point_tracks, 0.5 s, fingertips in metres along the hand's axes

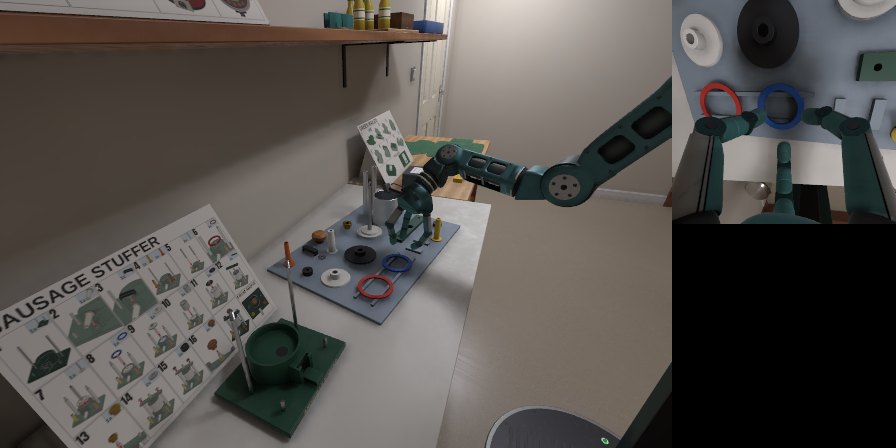R 188 43 901, -18 90 40, 91 1 40, 48, tips 0 -32 152, 28 16 152, -27 16 153. Base. Camera 1414, -5 -88 -47
0: (415.1, 198.2, 0.854)
1: (392.7, 238.6, 0.887)
2: (412.9, 238.4, 0.915)
3 thumb: (0.000, -0.032, 0.152)
4 index: (0.028, 0.016, 0.152)
5 middle: (-0.027, 0.016, 0.153)
base: (0.000, 0.000, 0.000)

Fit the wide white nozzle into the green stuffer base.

0: (414.9, 198.3, 0.853)
1: (392.4, 238.7, 0.886)
2: (412.8, 238.4, 0.914)
5 middle: (-0.028, 0.016, 0.153)
base: (0.000, 0.000, 0.161)
